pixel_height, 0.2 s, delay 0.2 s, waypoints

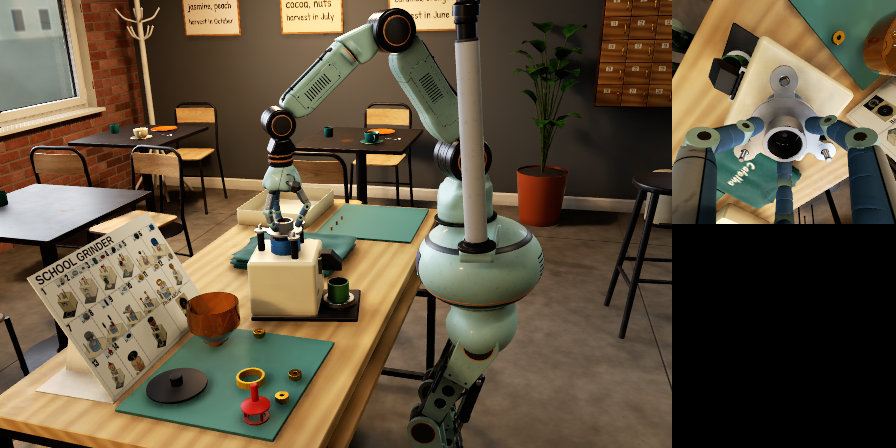R -146 503 1476, 0 100 1, -100 0 9, 53, tips 0 -34 146, 29 18 146, -31 18 146. Base. Camera 738, -1 33 94, 100 3 0

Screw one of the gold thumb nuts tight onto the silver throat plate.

R284221236500499500504t500497500i502501500m499500500
